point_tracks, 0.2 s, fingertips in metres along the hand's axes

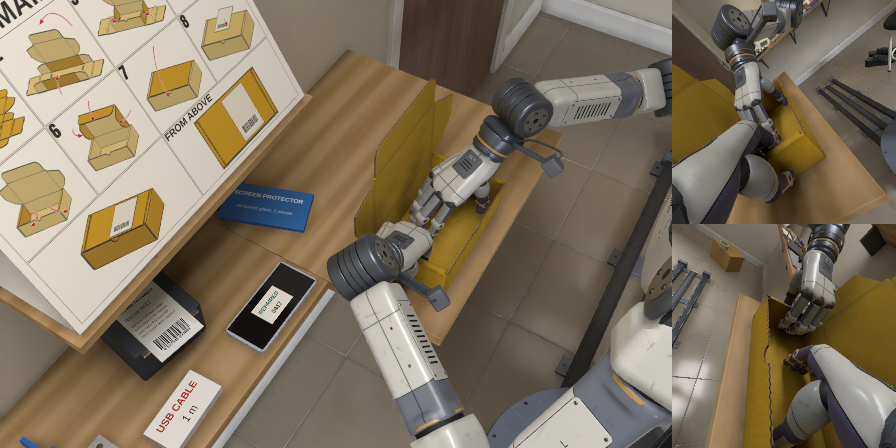R 196 -4 1232, -3 62 79, -85 40 -35, 96, tips 15 -10 122, 21 103 125, 4 103 126, -13 104 121, -27 101 104. L 119 76 1156, 9 49 87, -51 77 -38, 4, tips 15 -38 123, 21 -57 124, 4 -57 124, -12 -59 120, -27 -61 108. Base. Camera 1809, 0 -61 -79
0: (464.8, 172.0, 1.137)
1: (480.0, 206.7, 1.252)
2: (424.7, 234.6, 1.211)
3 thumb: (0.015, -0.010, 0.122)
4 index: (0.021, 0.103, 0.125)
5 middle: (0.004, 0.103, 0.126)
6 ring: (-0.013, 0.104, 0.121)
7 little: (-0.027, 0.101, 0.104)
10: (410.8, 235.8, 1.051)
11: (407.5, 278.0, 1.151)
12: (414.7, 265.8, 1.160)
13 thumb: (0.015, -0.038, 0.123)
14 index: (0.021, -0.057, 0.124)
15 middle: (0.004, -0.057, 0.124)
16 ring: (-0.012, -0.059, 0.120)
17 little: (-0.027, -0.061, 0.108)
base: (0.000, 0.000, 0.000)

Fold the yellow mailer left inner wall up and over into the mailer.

0: (463.9, 176.2, 1.146)
1: (477.5, 211.6, 1.258)
2: (428.6, 236.7, 1.224)
3 thumb: (0.018, -0.005, 0.123)
5 middle: (0.003, 0.101, 0.127)
7 little: (-0.028, 0.102, 0.103)
10: (415.8, 228.2, 1.062)
11: (408.5, 276.6, 1.155)
12: (414.5, 267.1, 1.164)
13 thumb: (0.016, -0.049, 0.119)
14 index: (0.021, -0.052, 0.122)
15 middle: (0.004, -0.055, 0.123)
16 ring: (-0.012, -0.058, 0.120)
17 little: (-0.027, -0.062, 0.108)
